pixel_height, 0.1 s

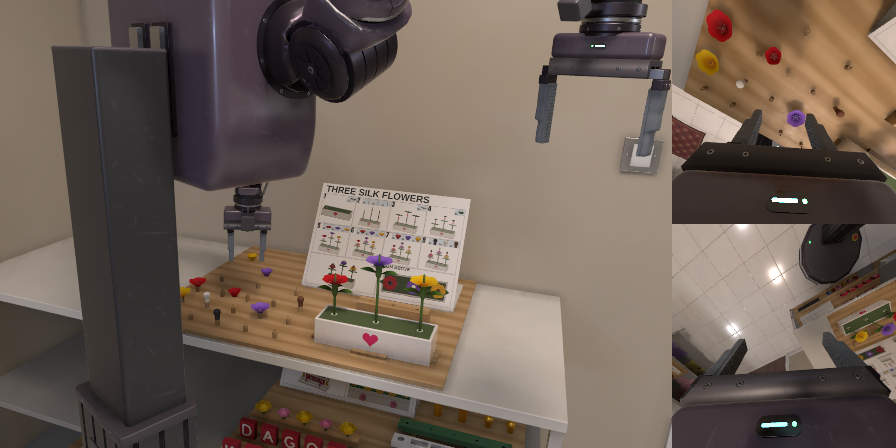R 312 84 660, 0 100 0, -70 0 71, 110. L -205 467 1249, -4 100 -1, 99 4 15, 62. Base. Camera 622, 1 29 96, 100 -3 0

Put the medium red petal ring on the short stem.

R590138538 L230258134501500499500 B500500500
